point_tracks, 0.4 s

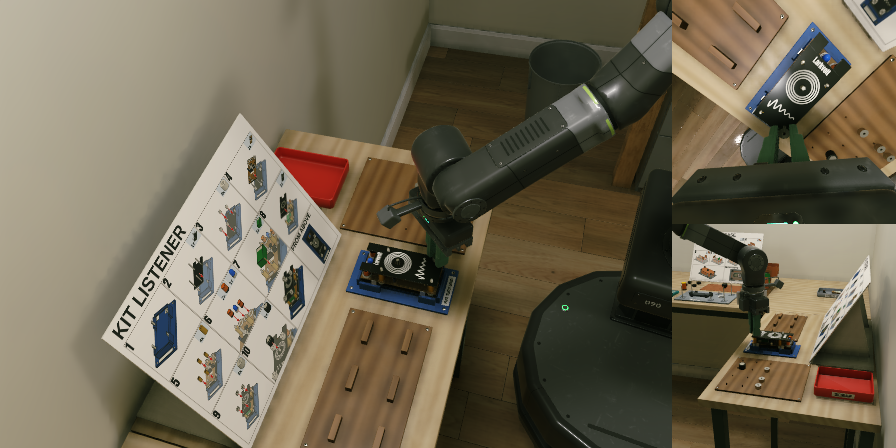R 166 50 1138, 8 62 78, -46 -67 58, 14. Camera 995, -8 -62 -78
0: (439.6, 206.3, 1.044)
1: (442.4, 260.8, 1.128)
2: (431.0, 246.2, 1.148)

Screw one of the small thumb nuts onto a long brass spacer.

0: (439.6, 206.3, 1.044)
1: (445.1, 264.1, 1.123)
2: (428.7, 243.1, 1.151)
